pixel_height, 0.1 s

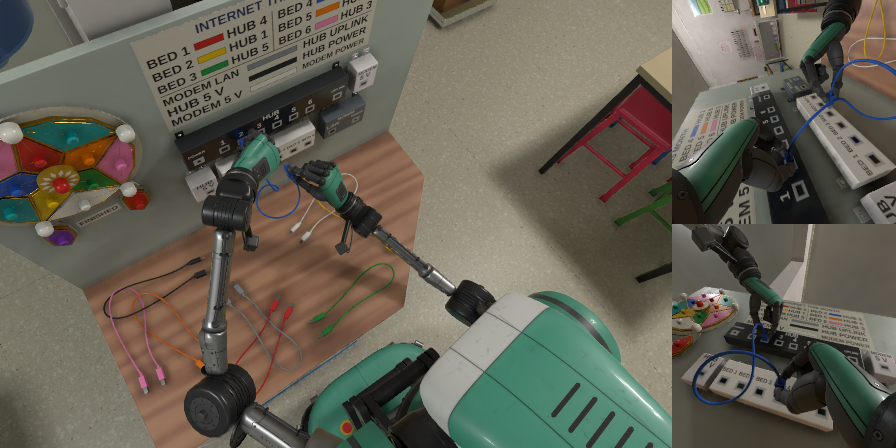R -18 872 495, -91 5 40, -2 -100 9, 0, tips 15 36 124, 16 58 126, 7 45 63, -11 43 56, -22 42 51. L -108 742 476, -46 48 75, -85 0 -52, 1, tips 18 -37 123, 16 -60 125, 7 -45 63, -10 -43 56, -22 -42 51. Base. Camera 1099, 9 92 39, 100 -9 0

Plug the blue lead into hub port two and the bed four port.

R291172224500500500499t502514495i502484494m500500500r500500500l501499500 L243143356501499500499t503460477i509542475m500500500r500500500l501500500 B500500500
